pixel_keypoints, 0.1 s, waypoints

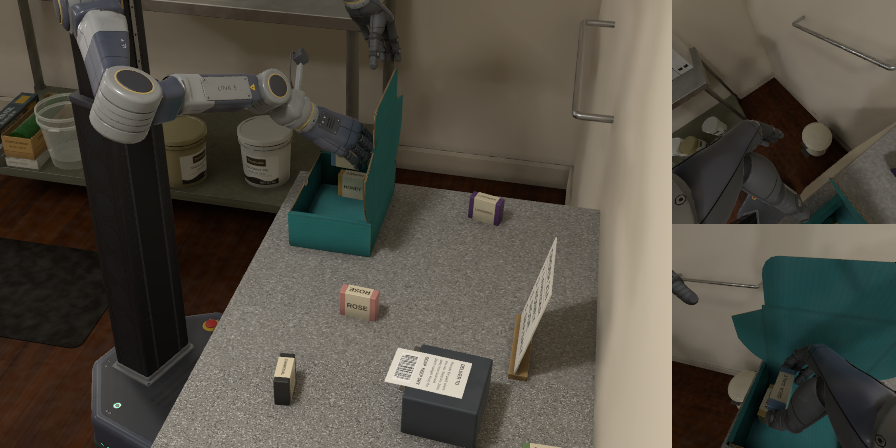R 25 -147 1800, 18 38 91, 95 18 -26, 59, tips 15 9 125, 21 83 125, 4 83 125, -12 76 122, -28 79 109. L 98 -330 1870, 14 96 24, -41 28 -87, 96, tips 15 12 123, 21 -106 124, 4 -106 125, -13 -107 122, -28 -104 102. Base. Camera 1031, 0 -82 -57

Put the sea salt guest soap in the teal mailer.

R502371509497408507528417510t499515498i501492500m500494499r500500500l500500500 L539164500536260500558249500 B500500500
